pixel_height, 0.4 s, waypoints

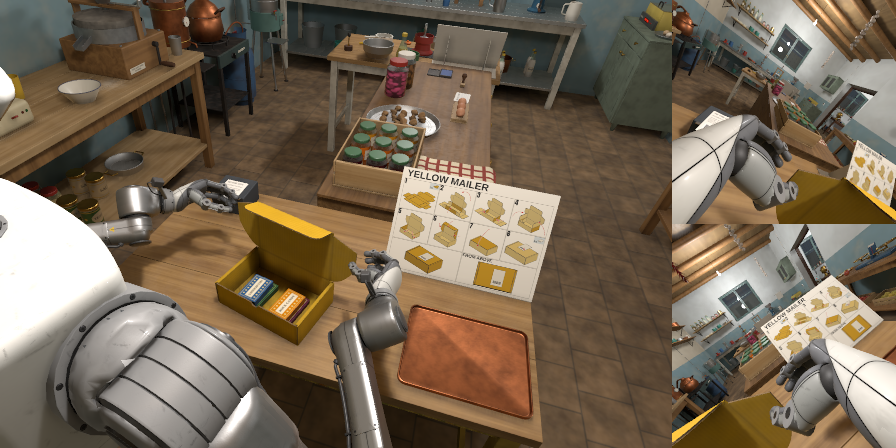R 94 686 712, -54 35 77, 82 0 58, 30, tips 15 27 134, 25 74 135, 6 73 135, -11 74 131. L -250 686 917, 93 34 -11, -12 0 -99, 29, tips 15 -28 134, 25 -73 135, 6 -74 135, -11 -75 132. Base. Camera 885, 3 63 78, 100 -5 0

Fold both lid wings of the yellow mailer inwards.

R355257198500500500493t501504500i500495500m500495500r500495500 L234204200500500500492t501495500i500505500m500504500r500506500 B500500500
